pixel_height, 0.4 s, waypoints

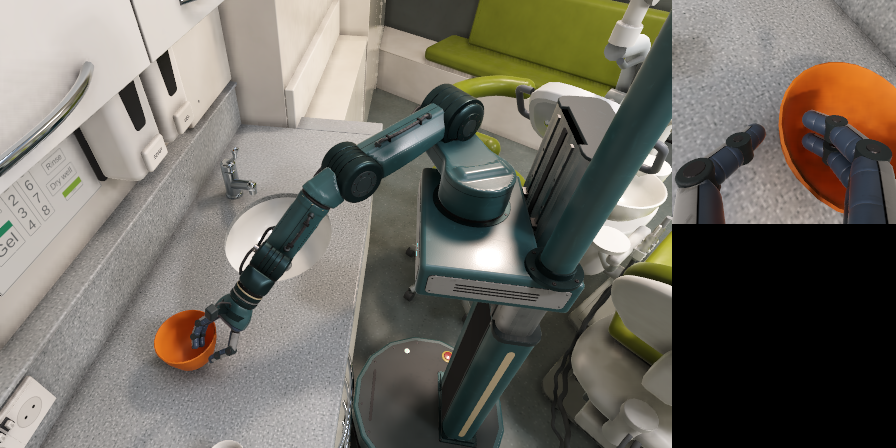R -262 751 403, -59 63 -50, -75 -21 63, 27, tips 0 -21 122, 10 20 123, -10 20 123. Camera 834, 0 70 71, 100 0 0

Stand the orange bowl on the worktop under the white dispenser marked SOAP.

R204354070500500500501t500500500i500500500m500500500
